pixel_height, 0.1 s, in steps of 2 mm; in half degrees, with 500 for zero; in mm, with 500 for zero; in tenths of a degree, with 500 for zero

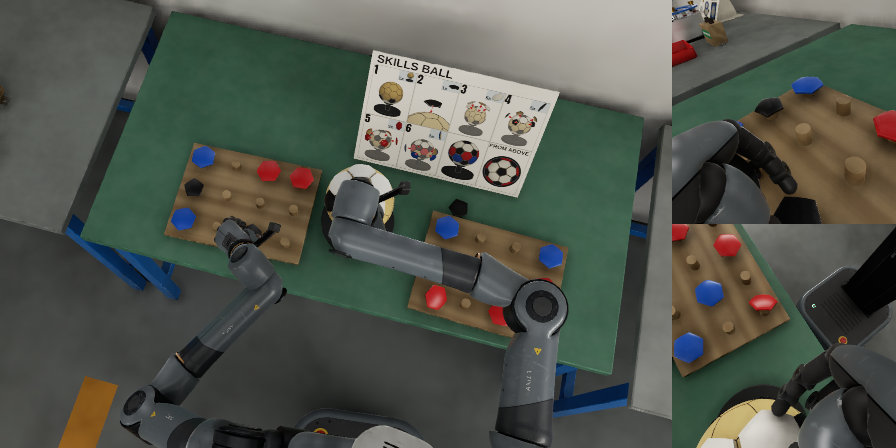R 78 1304 476, 3 73 68, 18 67 -72, 20, tips 16 21 123, 26 71 125, 6 44 64, -13 42 57. L -208 1496 494, 25 92 31, 85 -5 -53, 17, tips 17 -23 124, 26 -69 125, 6 -44 75, -13 -40 67. Base. Camera 2334, 0 95 33, 100 0 0

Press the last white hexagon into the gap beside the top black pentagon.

R372210513500500500485t501505499i500494499m500500500r500500500 L247232416500500500500i500499500m500500500r500500500 B500500500
